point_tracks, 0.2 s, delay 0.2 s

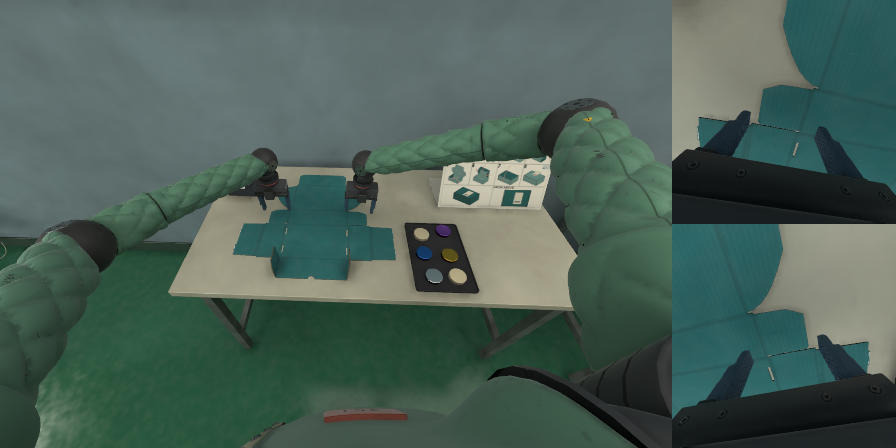R 88 -56 999, -3 66 75, 100 5 0, 85. L -229 -67 1006, 3 66 75, 100 2 -5, 85. Base. Head -12 48. Camera 1553, 0 -66 -75
0: (361.5, 184.3, 0.909)
1: (344.4, 207.7, 0.999)
2: (371.7, 209.1, 0.999)
10: (268.9, 181.6, 0.916)
11: (289.1, 205.9, 1.004)
12: (262.3, 205.6, 1.009)
base: (0.000, 0.000, 0.000)
head: (-0.211, 0.838)

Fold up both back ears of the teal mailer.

0: (360.4, 194.5, 0.945)
1: (344.0, 216.2, 1.035)
2: (370.4, 217.6, 1.035)
10: (271.2, 191.7, 0.953)
11: (290.5, 214.4, 1.040)
12: (264.6, 214.1, 1.045)
